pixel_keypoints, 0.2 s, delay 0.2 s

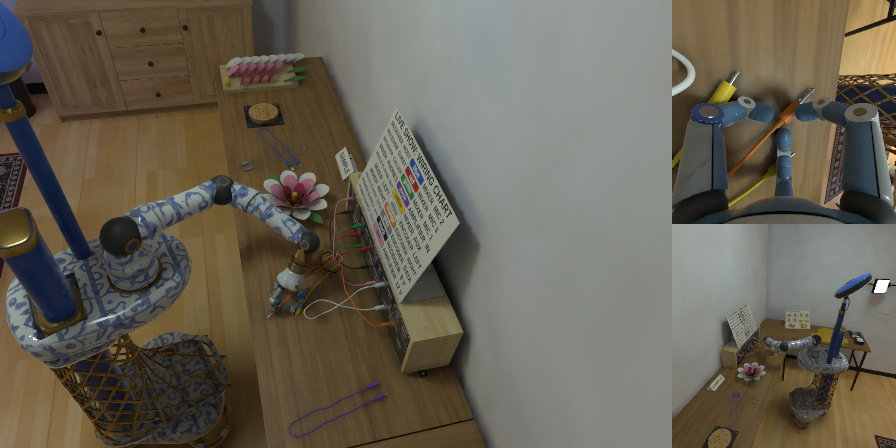R -187 275 1661, -40 86 31, -91 -40 -8, 28, tips 0 -22 132, 19 11 133, -19 11 132. Base. Camera 1430, 5 -67 -74

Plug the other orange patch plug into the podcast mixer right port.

R456578501447626500437620501t500502500i498499500m502499500 B500500500
